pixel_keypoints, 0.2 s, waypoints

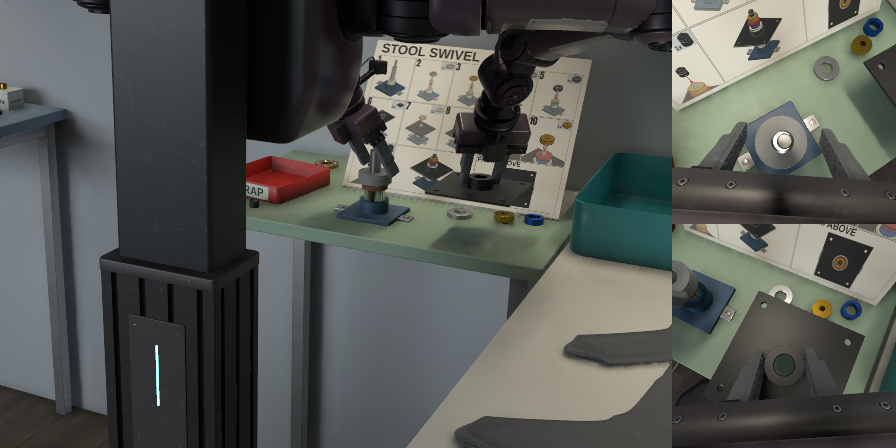R 236 -79 1671, -7 64 76, 100 0 9, 42. L 73 -106 1787, 43 74 52, 50 29 -81, 79. Base. Camera 560, 3 -95 -32

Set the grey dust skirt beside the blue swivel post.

R664389501635466501666466501 L511337502550425509530410495 B500500500
